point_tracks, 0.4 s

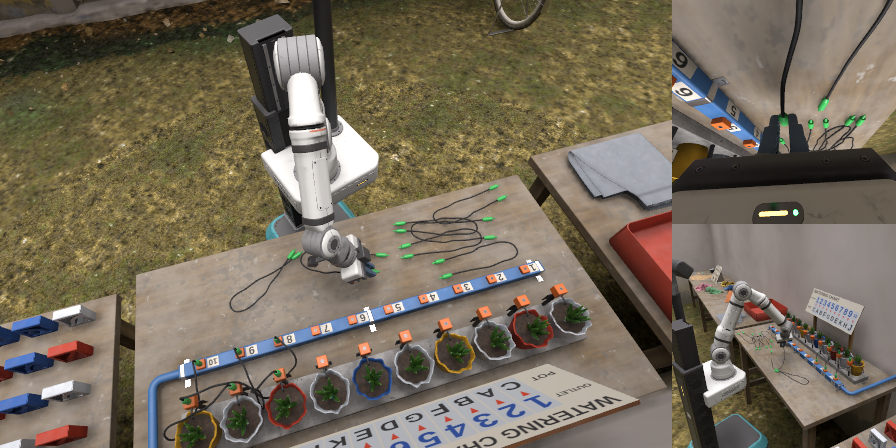R 93 125 974, 56 39 73, -11 -84 52, 11. Base. Camera 969, -5 -52 -85
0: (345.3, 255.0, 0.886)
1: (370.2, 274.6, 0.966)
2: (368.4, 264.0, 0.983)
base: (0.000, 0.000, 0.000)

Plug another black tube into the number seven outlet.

0: (347.5, 264.9, 0.826)
1: (355.8, 285.1, 0.926)
2: (352.4, 278.5, 0.936)
